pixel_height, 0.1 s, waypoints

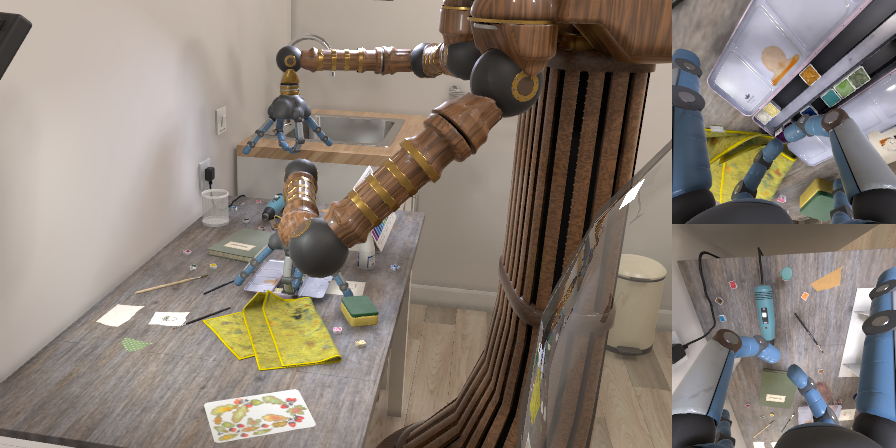R -131 535 2235, 0 100 0, 51 0 -86, 21, tips 0 -20 163, 144 0 160, 0 20 163, -146 0 157. L -83 733 1613, -5 99 -13, 19 14 97, 9, tips 0 14 163, 137 0 165, 0 -15 163, -137 0 165. Base. Camera 749, 1 33 95, 100 -3 0

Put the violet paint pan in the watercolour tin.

R288151214500499500499t500500499i504500496m500500500r499500500 L292292015505500497496t500499499i500500500m500502499r499500499 B500500500
